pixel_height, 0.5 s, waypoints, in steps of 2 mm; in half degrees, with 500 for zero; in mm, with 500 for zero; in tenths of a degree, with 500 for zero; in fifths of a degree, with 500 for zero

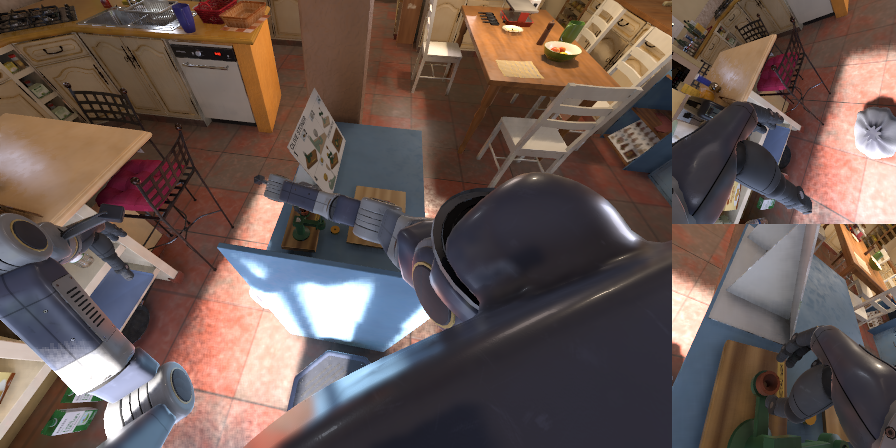R -121 702 566, 0 100 0, 46 0 89, 45, tips 15 17 124, 24 76 125, 6 77 126, -10 41 66, -21 39 60. L -451 454 233, 0 100 0, 58 0 -81, 96, tips 15 12 123, 21 -106 124, 4 -106 125, -13 -107 122, -28 -104 102. Base. Head -36 56. Camera 1664, 0 83 56, 100 0 0

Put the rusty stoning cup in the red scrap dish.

R303208467500500500501t500500500i500499500m500499500r500500500l501500500 L122252604500500500500 B500500500 E500500
